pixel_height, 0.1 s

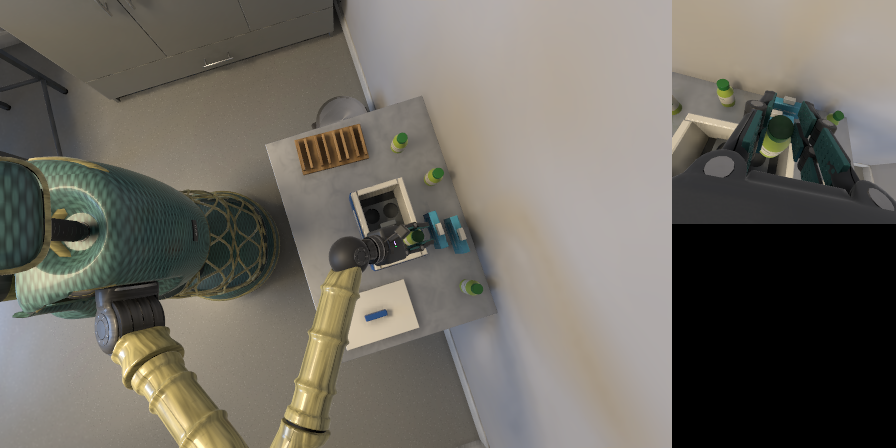R 200 893 43, 78 59 22, 27 0 -96, 31. Base. Camera 1154, -1 100 8, 100 1 0

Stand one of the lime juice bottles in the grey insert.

R412230250500497500489
